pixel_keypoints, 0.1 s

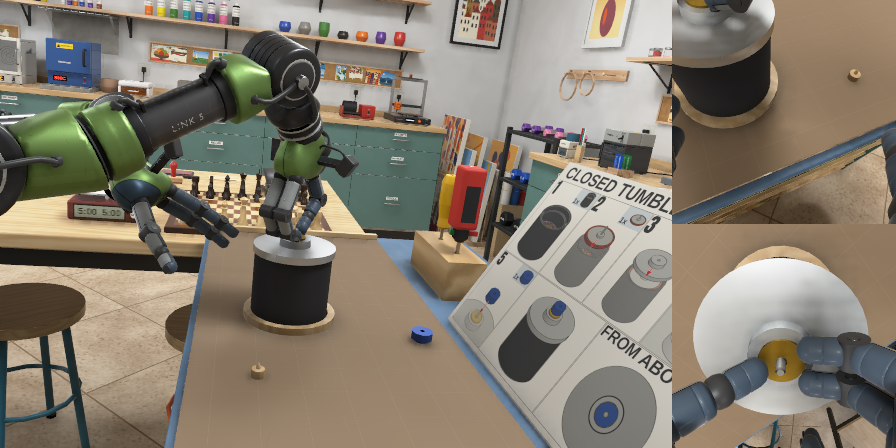R -58 18 788, -11 96 26, -46 18 -87, 17, tips 0 -18 130, 12 16 131, -12 15 131. L -184 31 754, 70 72 -5, -29 22 -93, 126, tips 0 75 146, 12 -74 147, -12 -74 147. Camera 354, 11 -96 -26

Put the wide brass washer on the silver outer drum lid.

R466393501461517492454522509t500504498i500497499m500497499 L302437500t500499500i500500500m500501500
